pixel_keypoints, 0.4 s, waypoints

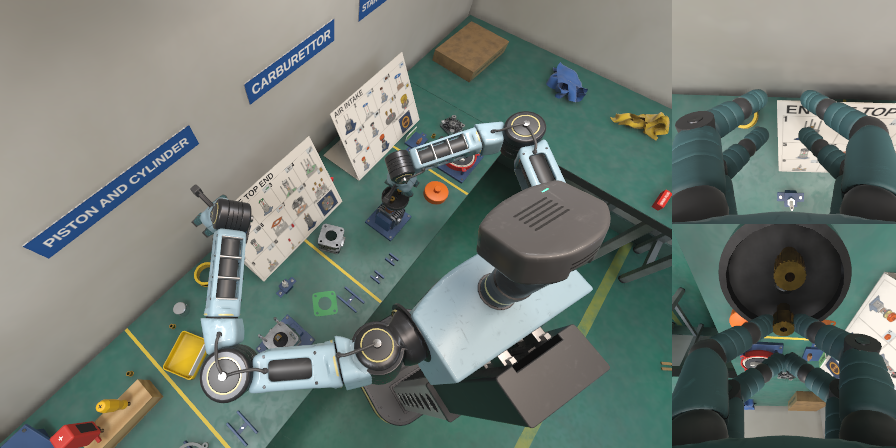R 219 -127 1118, 22 13 97, -82 -52 26, 10, tips 18 -13 130, 19 13 130, -19 6 128, -19 -5 128. L -329 -23 907, -50 -3 87, 64 -69 34, 26, tips 18 21 131, 19 -21 131, -19 -22 131, -19 21 131. Base. Camera 1144, 0 -44 -90

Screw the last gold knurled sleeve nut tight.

R559415512567451494567443495t500520490i500471483m500480487r500521487 L386486500382479499371493502i500499500m500500500r500500500 B500500500
